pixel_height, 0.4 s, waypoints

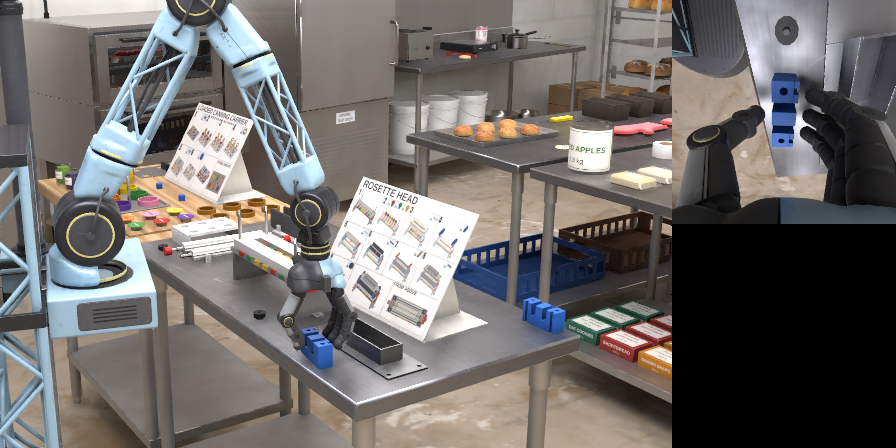R -42 791 1824, 0 100 0, 92 0 39, 51, tips 0 -38 176, 30 36 178, 0 36 178, -30 36 178. Base. Camera 841, 0 29 96, 100 0 0

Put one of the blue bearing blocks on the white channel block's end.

R315336050499500500490t500507500i500493500m500493500r500494500 B500500501
